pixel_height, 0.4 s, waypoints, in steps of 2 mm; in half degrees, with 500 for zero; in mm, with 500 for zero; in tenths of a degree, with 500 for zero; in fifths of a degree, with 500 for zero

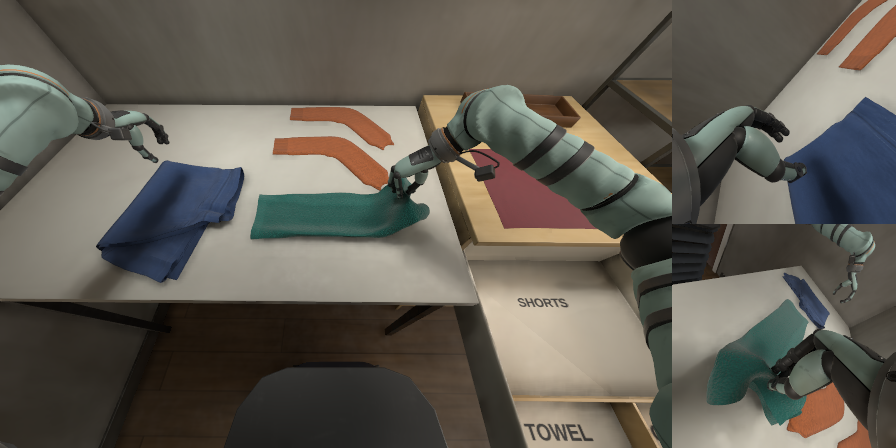R 144 384 325, -1 100 0, -100 -1 0, 3, tips 11 24 105, 18 40 105, 4 40 106. L -406 340 419, 0 100 9, 0 9 -100, 44, tips 13 -11 104, 18 -68 105, 3 -68 105. Base. Head 0 42. Camera 1233, 0 84 54, 100 0 0

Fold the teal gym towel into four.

R397190429500500499497t505534485i496479488m501488493 L157148446500500500501t500500500i500500500m500500500 B500500500
